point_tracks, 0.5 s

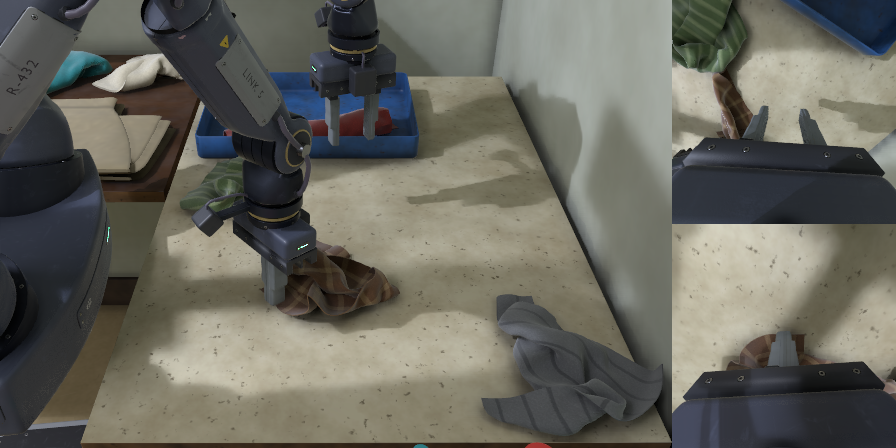R -79 89 892, -4 83 56, -66 -44 61, 0. L 22 -133 1005, -1 81 58, 93 -20 30, 44. Base. Camera 611, 0 -81 -59
0: (272.5, 214.3, 0.825)
1: (278.3, 296.0, 0.886)
2: (269.0, 288.2, 0.898)
10: (352.3, 52.5, 0.935)
11: (370.7, 128.1, 1.014)
12: (329.8, 135.4, 0.995)
base: (0.000, 0.000, 0.000)

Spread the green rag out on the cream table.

0: (272.1, 216.4, 0.826)
1: (278.5, 298.7, 0.886)
2: (267.6, 289.5, 0.900)
10: (354.2, 73.3, 0.917)
11: (373.1, 153.4, 0.986)
12: (328.1, 153.5, 0.982)
